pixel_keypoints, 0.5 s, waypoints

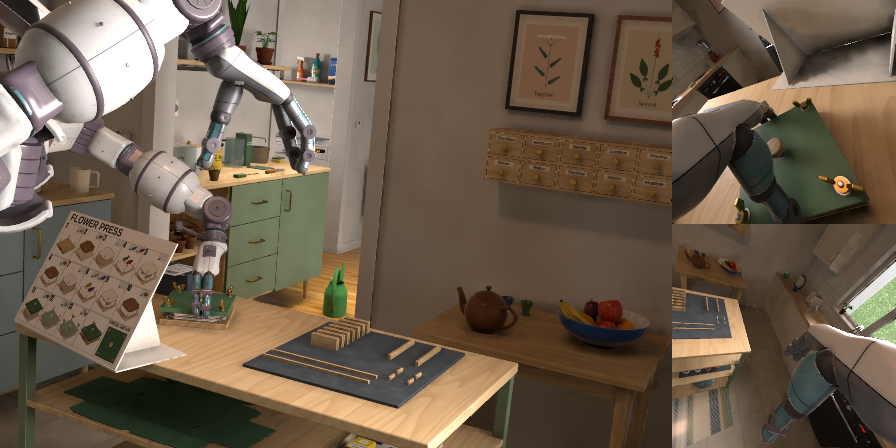R -124 -98 1309, -7 98 18, 94 1 34, 119, tips 21 -14 152, 30 130 154, 6 130 155. L -350 214 2272, -9 98 19, -10 -20 98, 119, tips 20 43 131, 30 -153 136, 6 -155 137. Base. Camera 687, 8 -98 -18

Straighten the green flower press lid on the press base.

R421281500t500500500i500500500m500500500 L372556499365612497374635500t501496503i499502501m500502501 B500500500
